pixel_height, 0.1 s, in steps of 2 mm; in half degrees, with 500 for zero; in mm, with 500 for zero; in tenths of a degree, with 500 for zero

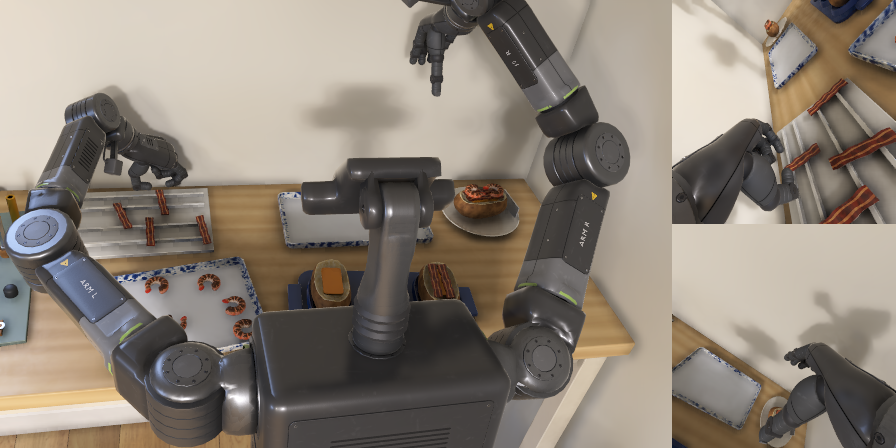R 215 505 1051, 0 100 0, -19 0 98, 96, tips 15 -12 123, 21 106 124, 4 106 125, -13 107 122, -28 104 102. L -271 820 1064, -7 98 20, -93 1 -36, 14, tips 18 -27 107, 17 -67 108, 7 -44 74, -10 -40 66, -21 -39 60. Base. Camera 1732, 7 63 77, 99 -11 0

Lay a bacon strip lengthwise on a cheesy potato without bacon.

R425072613500500500500 L157188455501500501499t500499500i500500500m500500500r500500500l501500499
